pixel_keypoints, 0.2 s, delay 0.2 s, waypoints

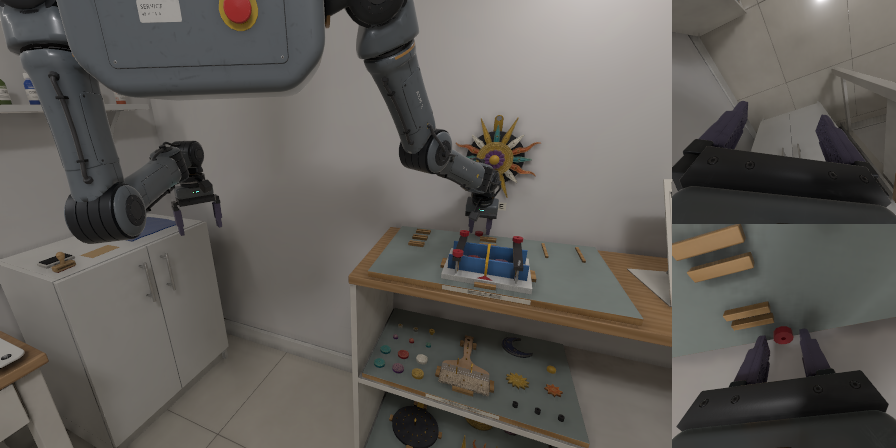R 500 17 1135, 21 73 65, -90 -12 43, 43. L -395 7 953, 4 94 33, -82 22 -52, 94. Base. Camera 456, -4 -94 -33

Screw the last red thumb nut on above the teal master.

R644468504645508511638507496 L357442500344509500384496500 B500501500
